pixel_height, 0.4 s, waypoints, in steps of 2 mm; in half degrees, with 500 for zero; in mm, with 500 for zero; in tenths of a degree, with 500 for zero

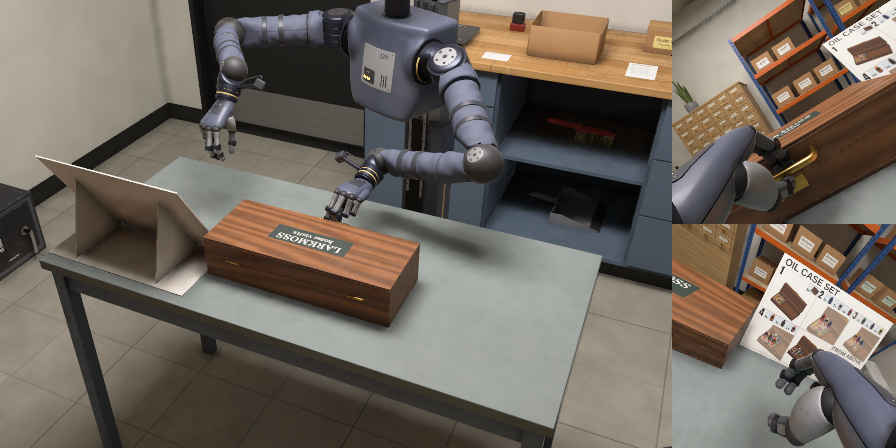R -310 908 1710, 10 99 -10, -55 -3 -83, 30, tips 15 24 125, 24 70 125, 6 69 125, -10 41 66, -21 39 60. L -22 1002 1500, -39 78 -49, 34 61 71, 4, tips 15 -39 123, 24 -60 125, 7 -57 124, -10 -43 56, -22 -41 51. Base. Camera 1885, -1 56 83, 100 1 0

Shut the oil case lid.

R225151489500500500499t500500500m500500500r500500500l500500500 L335215449500500499522t499512502i500493501m500489502r500502507l501502506 B500500500
